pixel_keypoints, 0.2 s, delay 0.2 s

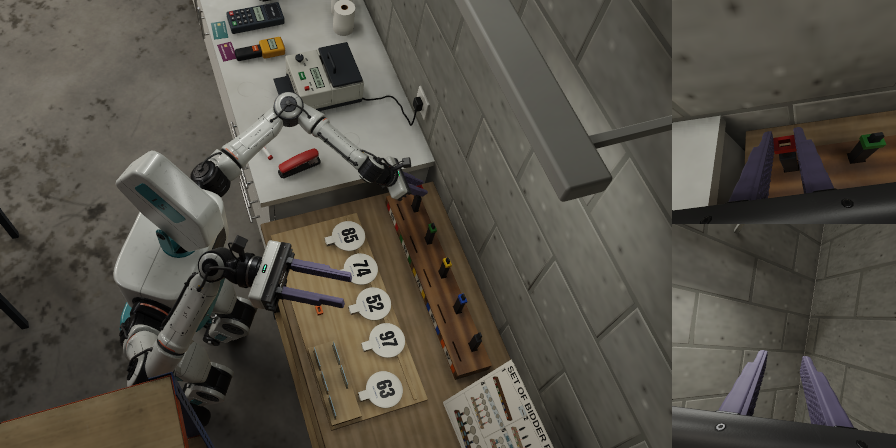R 10 124 1331, 95 17 -25, -27 84 -47, 44. L 268 -114 2220, 64 16 75, 30 85 -44, 27. Base. Camera 2058, 4 -48 -88

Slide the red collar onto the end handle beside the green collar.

R446578500 L560437506585456507580442505 B500500500
